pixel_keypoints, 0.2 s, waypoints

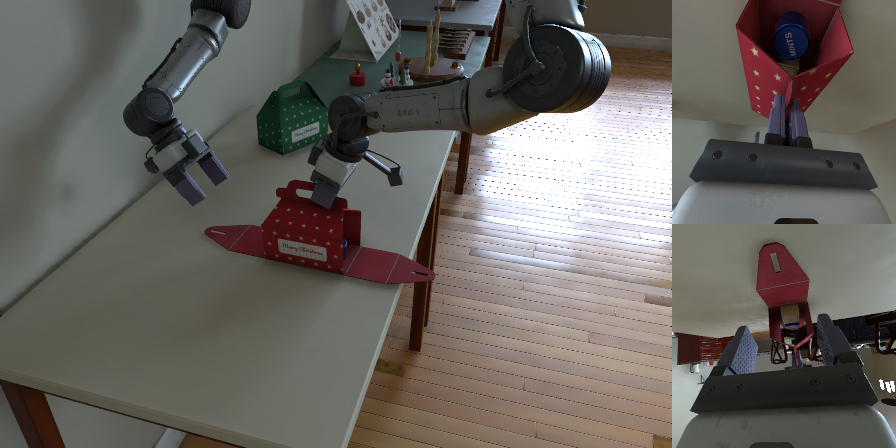R -247 -73 1131, 58 78 24, 35 -51 79, 75. L -22 -49 1048, -33 72 61, -34 51 -79, 4. Base. Camera 1452, 0 -84 -54

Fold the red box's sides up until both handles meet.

R327372506360457521374437493 L510376498486460500489453496
